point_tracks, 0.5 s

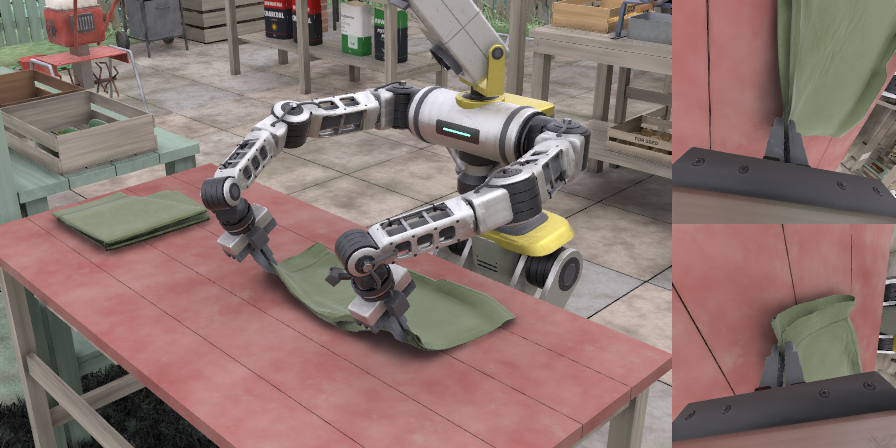R -139 82 1717, 39 68 63, 64 -69 34, 5. L 114 188 1455, 38 68 62, 64 -68 35, 4. Base. Camera 1609, -3 -91 -40
0: (241.0, 223.5, 1.642)
1: (263.6, 267.2, 1.713)
2: (271.8, 258.6, 1.722)
10: (376.3, 287.1, 1.380)
11: (404.6, 325.7, 1.459)
12: (396.3, 335.6, 1.451)
base: (0.000, 0.000, 0.000)

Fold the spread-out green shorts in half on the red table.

0: (235.4, 233.2, 1.641)
1: (256.9, 278.6, 1.709)
2: (269.8, 264.6, 1.723)
10: (370.0, 298.7, 1.378)
11: (401.9, 332.5, 1.461)
12: (388.3, 349.0, 1.448)
